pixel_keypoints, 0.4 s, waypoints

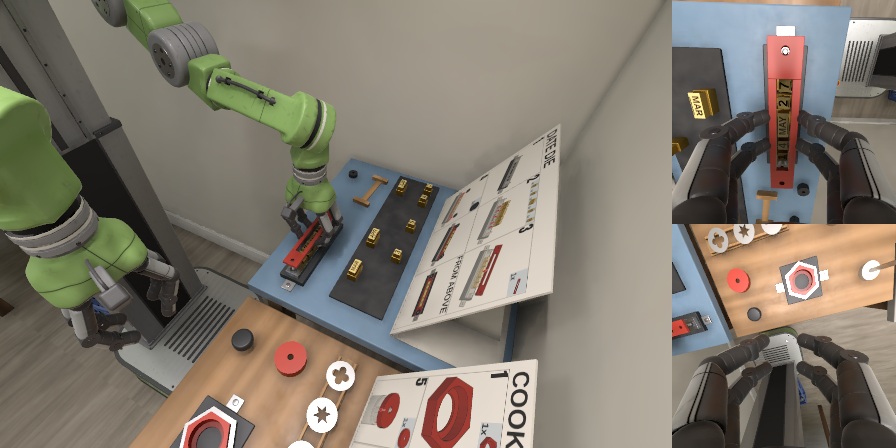R -245 112 404, 3 69 73, -64 57 -51, 30, tips 18 -23 147, 18 22 146, -18 22 146, -18 -23 147. L -49 17 681, -2 69 72, -89 -34 30, 26, tips 18 20 146, 18 -22 146, -18 -22 146, -18 20 146. Base. Camera 566, 2 -69 -72

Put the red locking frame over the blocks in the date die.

R249542501325608503285654497i500501500m500501500r500500499 L474454515470512510483520517t500482493i500526489m500526490r500474489 B500500500
